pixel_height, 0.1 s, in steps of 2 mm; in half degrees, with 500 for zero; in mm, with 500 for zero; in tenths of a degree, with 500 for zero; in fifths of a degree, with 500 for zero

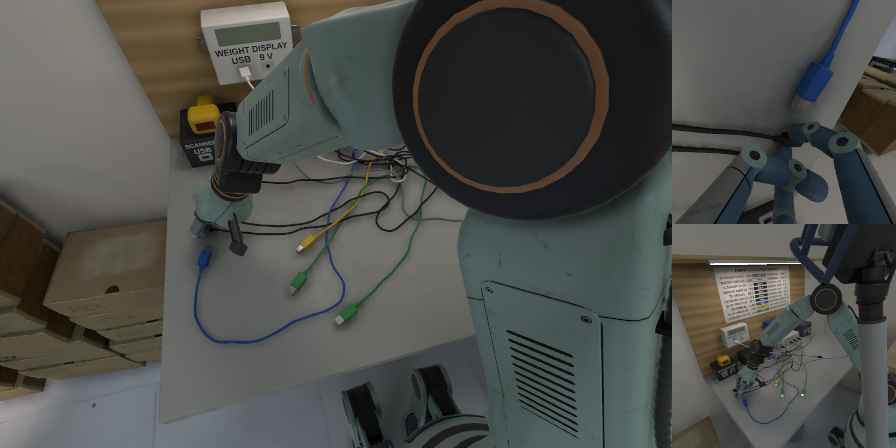R -234 509 336, -49 87 6, -87 -49 11, 23, tips 0 29 103, 12 7 146, -13 7 147. Base. Head -15 56. Camera 1371, 0 83 56, 100 0 0

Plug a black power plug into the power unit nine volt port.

R211227431500500500487t500500499i482490489m520489487 B500500500
